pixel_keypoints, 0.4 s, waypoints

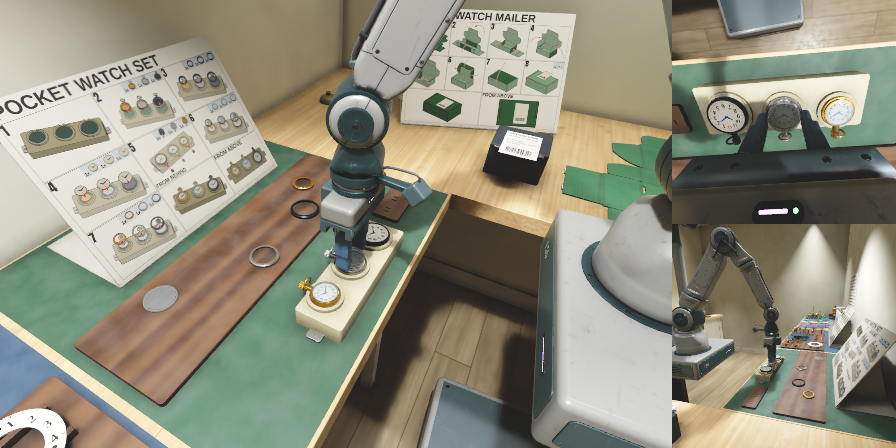R 24 42 586, -2 77 64, -47 56 -68, 42. Base. Camera 468, 2 -77 -64

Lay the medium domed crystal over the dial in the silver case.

R518447507522526504506561509 B500500500
